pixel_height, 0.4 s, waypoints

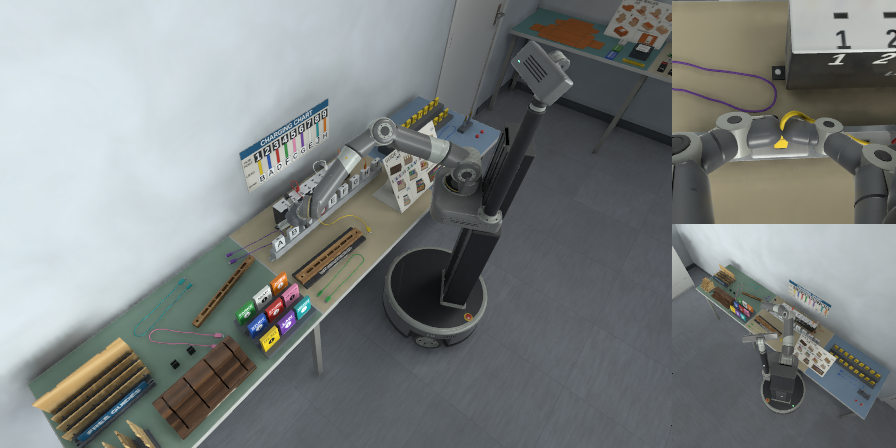R -211 1312 1131, -42 79 44, 72 0 69, 0, tips 0 -14 158, 30 105 172, 0 8 160, -30 109 170. Base. Camera 1442, 0 76 65, 100 0 0

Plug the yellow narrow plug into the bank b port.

R290221125500500500500t500513492i500491504m500480487r500494503 B500500500
